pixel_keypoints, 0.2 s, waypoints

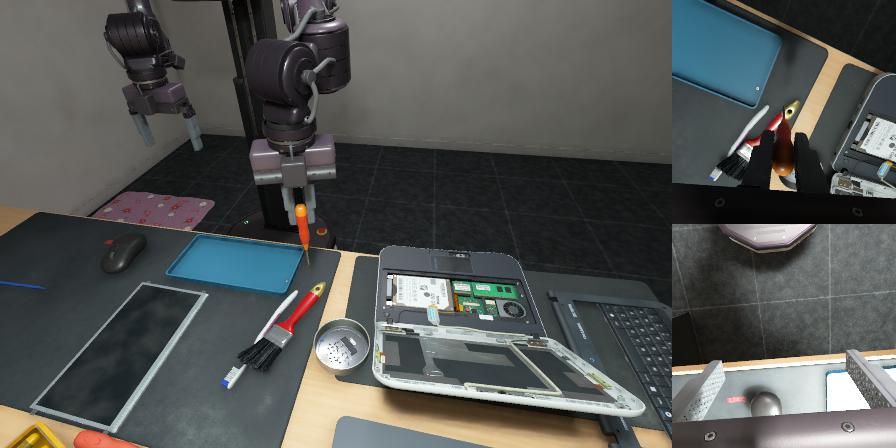R -359 -180 730, 4 78 63, 97 11 -20, 110. L -53 -14 518, 4 78 62, 99 -9 5, 17. Camera 1227, -4 -78 -63

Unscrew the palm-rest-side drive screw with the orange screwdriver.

R317292500312374500363380500 L471371489485481484473478498
